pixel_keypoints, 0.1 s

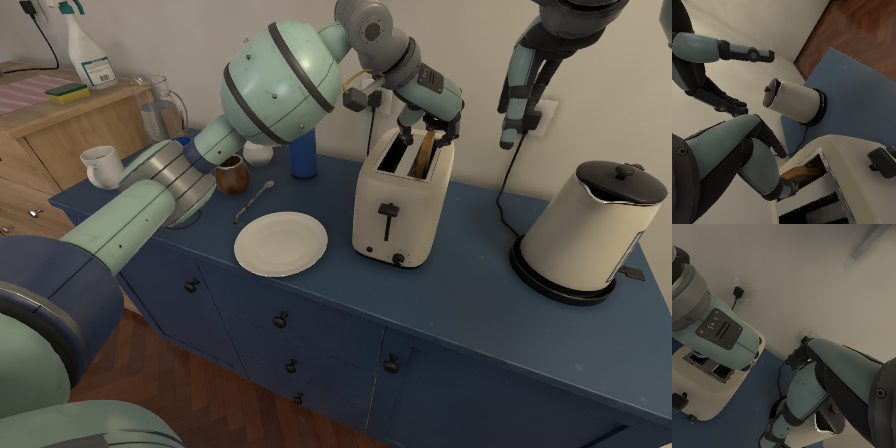R 228 -137 409, 1 75 66, 39 -61 69, 96, tips 15 -12 123, 21 106 124, 4 106 125, -13 107 122. L 148 -139 514, 10 33 94, -98 -13 15, 21, tips 15 -22 124, 15 -72 125, 6 -43 74, -10 -41 66. Camera 488, -1 -75 -66

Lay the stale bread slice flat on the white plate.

R710183501 L603296533577372525599376527t500498500i500502500m500500499r500500499
